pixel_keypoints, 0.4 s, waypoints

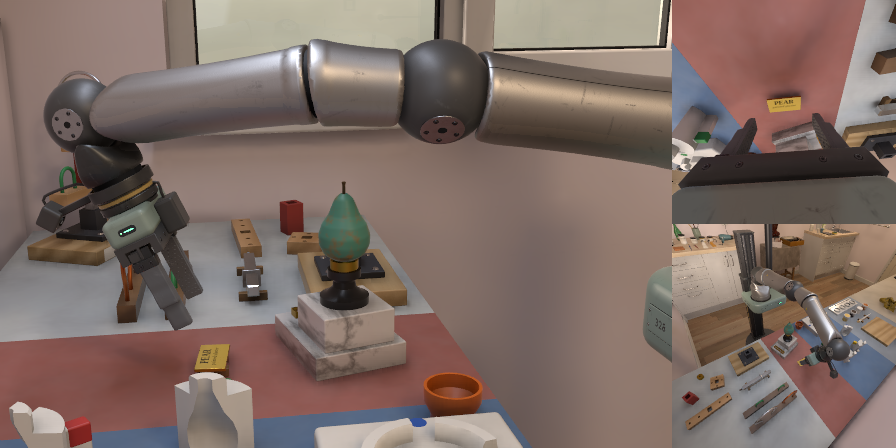R -166 84 861, 41 87 27, -4 -27 96, 80. Base. Camera 1170, -1 -96 -27

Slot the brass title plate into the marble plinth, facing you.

R315545522361711520371656518 B500500500
